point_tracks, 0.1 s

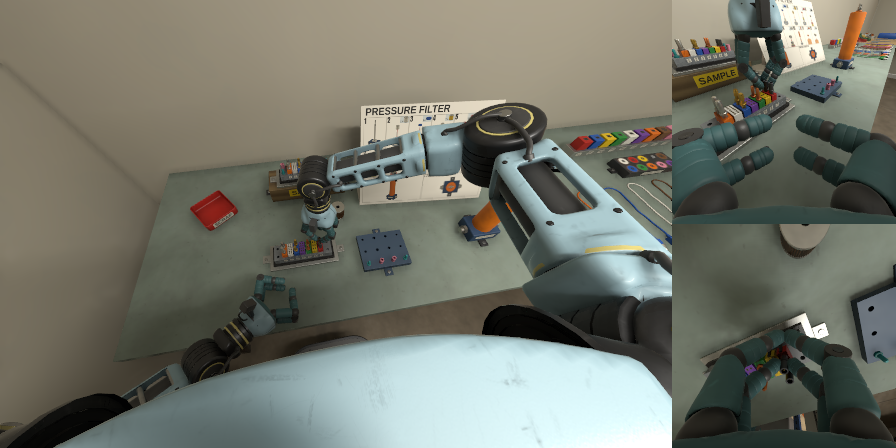R -42 25 636, 0 53 85, 97 21 -13, 0, tips 19 -6 131, 19 7 130, -19 11 131, -19 -11 131. L -108 150 552, 63 -52 57, 76 55 -34, 20, tips 19 18 109, 19 -18 109, -19 -18 109, -19 18 109. Base. Head -11 58. Camera 624, 0 -53 -85
0: (317.4, 206.9, 0.534)
1: (316.7, 231.0, 0.638)
2: (323.5, 232.6, 0.635)
3: (0.019, -0.006, 0.131)
4: (0.019, 0.007, 0.130)
5: (-0.019, 0.011, 0.131)
6: (-0.019, -0.011, 0.131)
10: (249.6, 321.6, 0.483)
11: (296.8, 289.3, 0.545)
12: (285.6, 278.9, 0.559)
13: (0.019, 0.018, 0.109)
14: (0.019, -0.018, 0.109)
15: (-0.019, -0.018, 0.109)
16: (-0.019, 0.018, 0.109)
base: (0.000, 0.000, 0.000)
head: (-0.190, 1.016)

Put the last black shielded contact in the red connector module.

0: (317.3, 206.3, 0.533)
1: (316.7, 230.5, 0.636)
2: (323.5, 232.1, 0.633)
3: (0.019, -0.004, 0.130)
4: (0.019, 0.004, 0.129)
5: (-0.019, 0.005, 0.129)
6: (-0.019, -0.005, 0.129)
10: (249.6, 321.4, 0.483)
11: (296.7, 289.1, 0.546)
12: (285.5, 278.7, 0.559)
16: (-0.019, 0.018, 0.108)
